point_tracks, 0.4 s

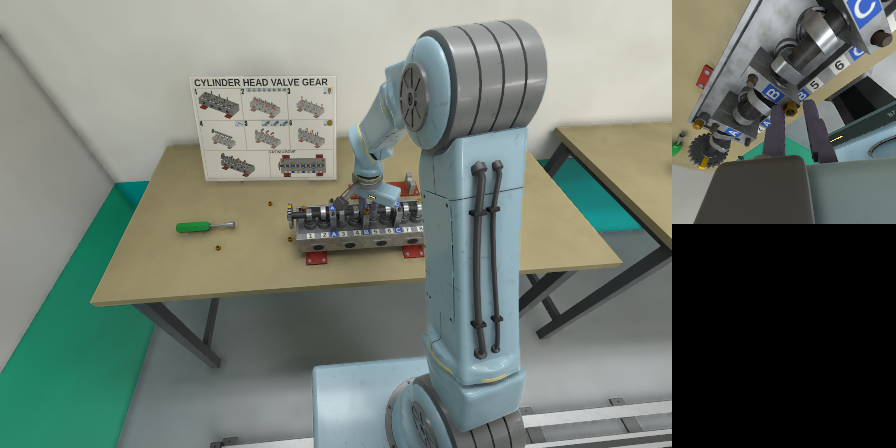R 71 -41 728, 0 64 76, 87 37 -32, 20. Base. Camera 673, 0 -64 -76
0: (367.1, 169.3, 0.637)
1: (356.2, 204.0, 0.735)
2: (370.5, 209.6, 0.722)
base: (0.000, 0.000, 0.000)

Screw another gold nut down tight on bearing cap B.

0: (366.7, 158.8, 0.617)
1: (355.6, 196.0, 0.715)
2: (370.3, 201.5, 0.703)
